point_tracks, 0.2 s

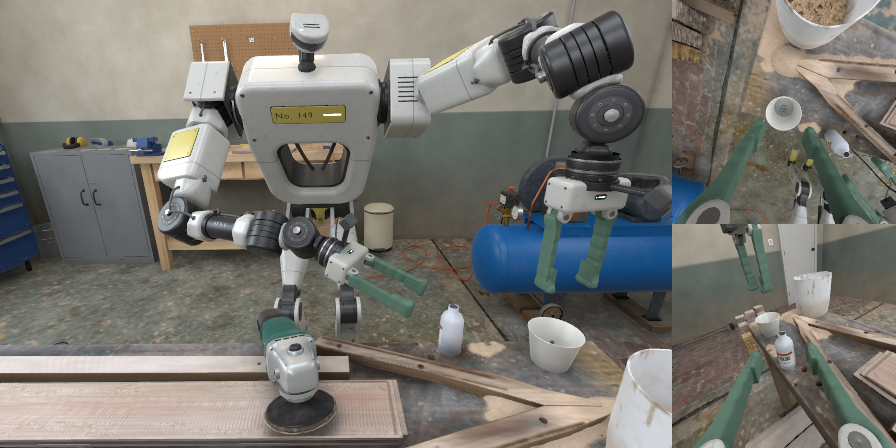R 140 133 637, 84 41 -35, -49 29 -82, 68. L 367 86 547, 2 94 33, -99 8 -15, 60. Camera 431, -2 -94 -33
0: (354.8, 265.3, 0.679)
1: (417.4, 284.4, 0.673)
2: (403.0, 306.5, 0.601)
10: (582.0, 204.8, 0.507)
11: (543.3, 279.9, 0.541)
12: (587.7, 274.8, 0.553)

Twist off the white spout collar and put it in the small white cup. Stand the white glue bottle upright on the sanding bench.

0: (347.8, 257.4, 0.682)
1: (410.1, 276.1, 0.677)
2: (395.1, 297.2, 0.604)
10: (581.9, 205.0, 0.507)
11: (543.4, 280.0, 0.541)
12: (587.8, 274.9, 0.553)
